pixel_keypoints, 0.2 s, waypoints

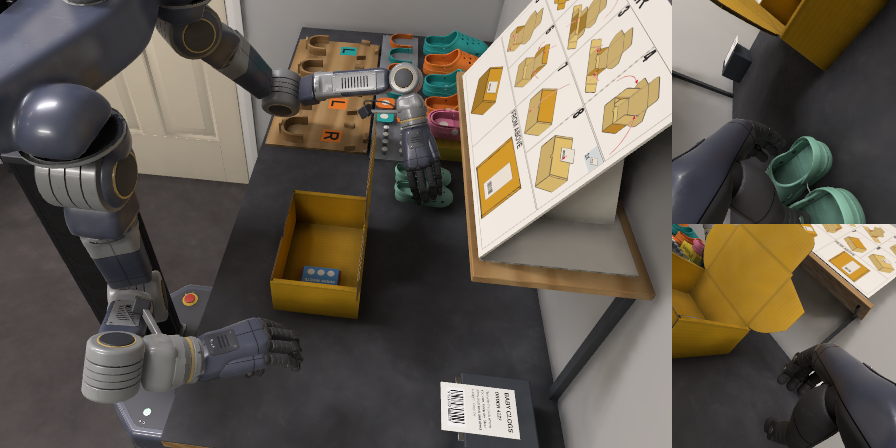R -95 204 782, 42 53 74, 81 -58 -4, 41, tips 15 19 124, 21 75 125, 4 75 126, -12 75 122, -27 77 109. L 191 -89 1184, 28 67 68, 4 -72 69, 78, tips 15 0 125, 21 -94 126, 4 -93 126, -13 -91 121, -28 -100 105. Base. Camera 1618, 2 -68 -73

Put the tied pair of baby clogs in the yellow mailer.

R390655500t500500500i500500500m500500501r500500500l500500500 L572380500580422498583461502t500496500i500503500m500505500r500506500l500503501 B500500500
